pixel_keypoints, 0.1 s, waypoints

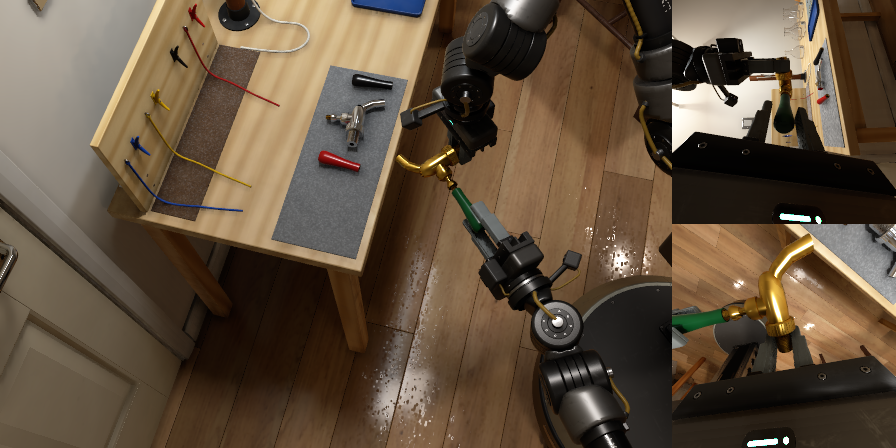R 202 -120 1205, 9 43 90, -48 -77 42, 20. L 217 -10 1152, -48 -78 41, -13 53 84, 33. Camera 1231, -8 -40 -91

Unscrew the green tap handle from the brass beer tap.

R627326499626395503620382496 L682582500625505489652473511
